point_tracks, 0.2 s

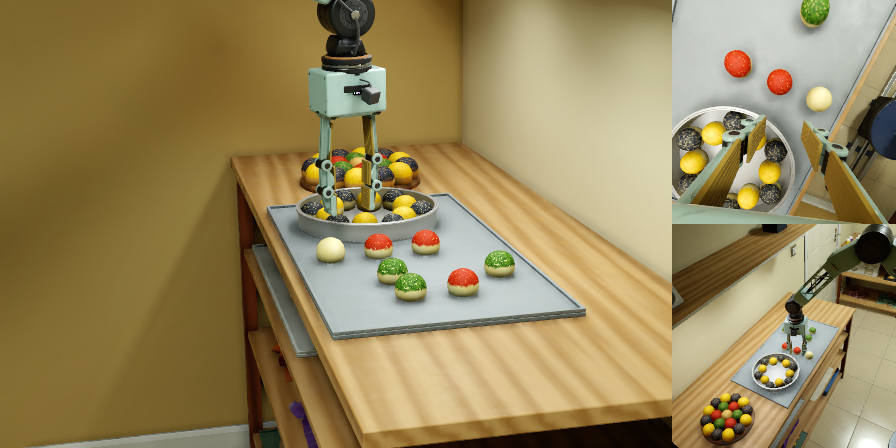R 24 -47 2056, 2 96 29, -90 15 -42, 63. Base. Camera 630, -2 -96 -28
0: (347.1, 133.5, 2.021)
1: (368.4, 194.5, 2.073)
2: (328.0, 200.7, 2.038)
base: (0.000, 0.000, 0.000)

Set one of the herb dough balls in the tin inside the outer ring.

0: (356.6, 138.2, 1.974)
1: (378.3, 200.8, 2.025)
2: (337.0, 207.1, 1.990)
